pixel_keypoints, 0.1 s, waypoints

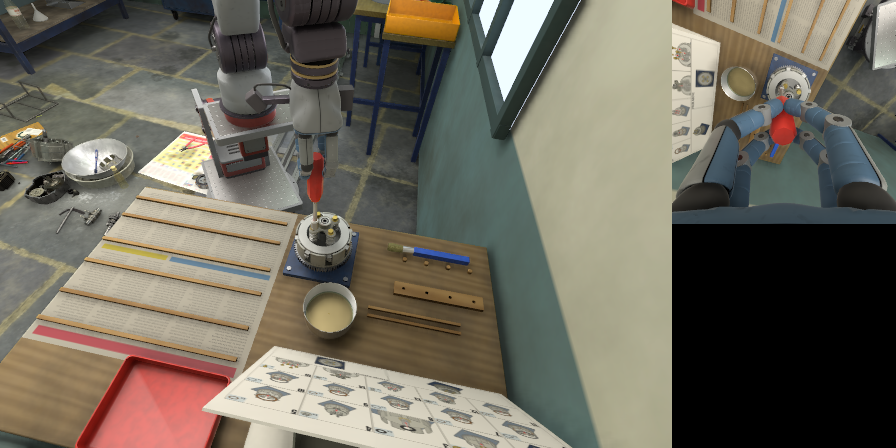R -34 -93 529, -4 64 77, -20 -76 62, 0, tips 19 -8 146, 18 8 146, -18 8 146, -18 -9 146. Camera 626, 5 -63 -77

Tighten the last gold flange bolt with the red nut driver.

R475313497477419502475407501t499500500i500500500m500500500r500500500
